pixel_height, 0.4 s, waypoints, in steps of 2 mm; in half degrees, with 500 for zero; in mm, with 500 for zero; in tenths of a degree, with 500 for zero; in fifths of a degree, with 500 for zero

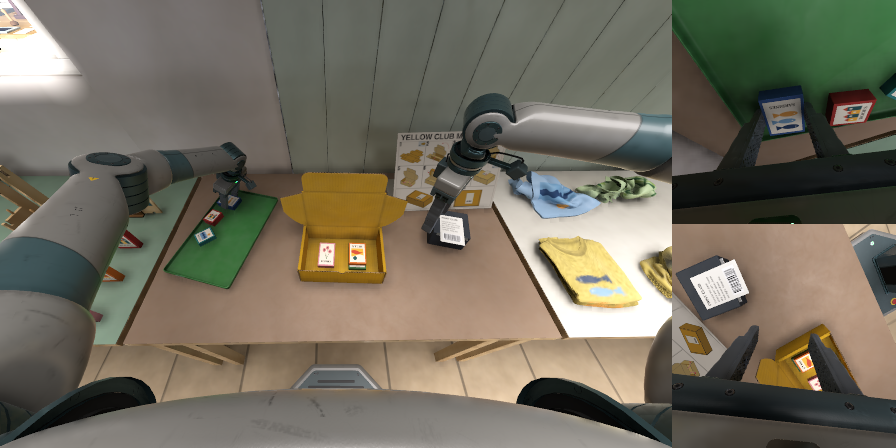R 255 475 378, 0 100 0, -67 0 -74, 72. L -425 700 646, -38 91 14, -35 0 -94, 55. Base. Head 0 53. Camera 1545, 0 80 60, 100 0 0

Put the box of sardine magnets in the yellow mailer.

R434216535 L224193447500505500490 B500500500 E501500
